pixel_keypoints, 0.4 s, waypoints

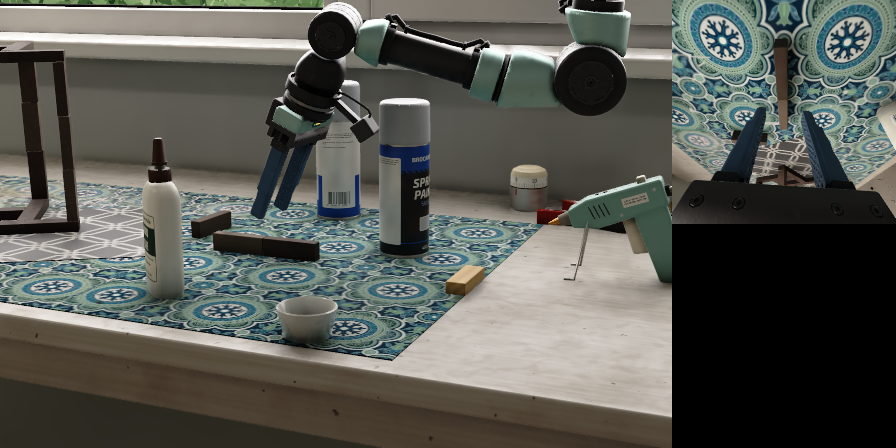R -83 -26 1434, -34 84 42, -51 22 -83, 42. Camera 389, -1 -97 -24

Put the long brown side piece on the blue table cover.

R460407514
